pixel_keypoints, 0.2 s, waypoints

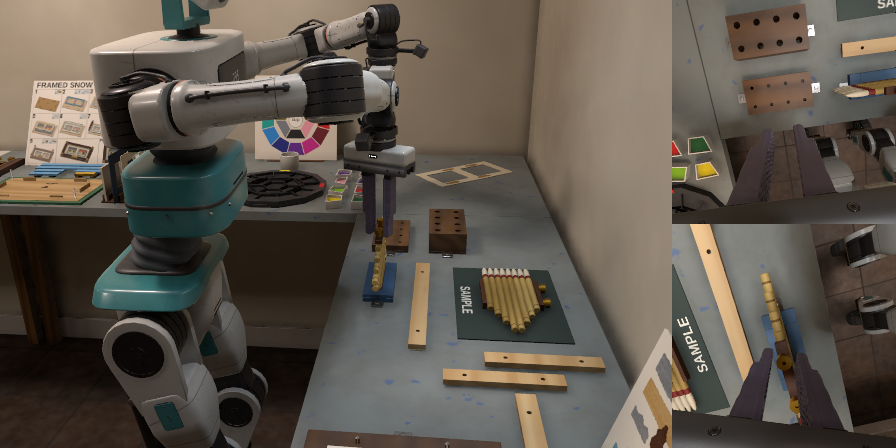R 85 8 1298, 3 93 37, -85 -17 49, 27. L 105 -193 1503, 3 93 37, -13 37 -92, 24. Base. Camera 628, -3 -93 -37

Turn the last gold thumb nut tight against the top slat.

R542417500547506505538504495 L545292500 B500500500
